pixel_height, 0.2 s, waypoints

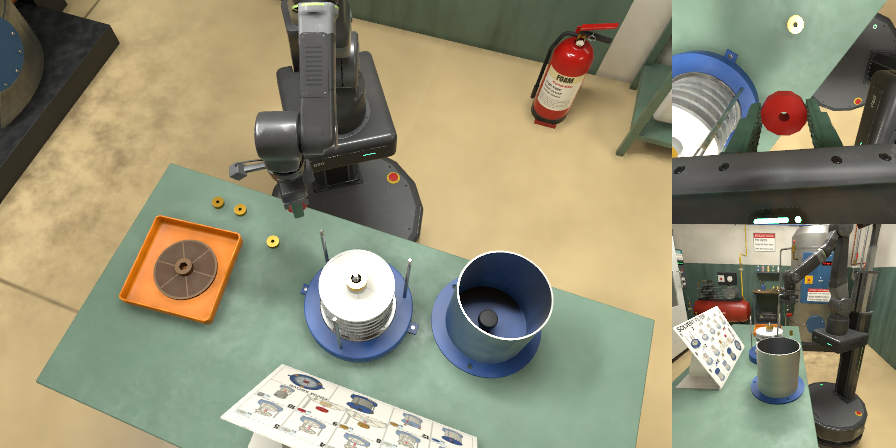R -141 956 540, 0 100 0, -27 0 96, 44. Base. Camera 1170, -5 89 45, 100 6 0

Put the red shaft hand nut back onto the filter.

R299197263500463500486 B500500500
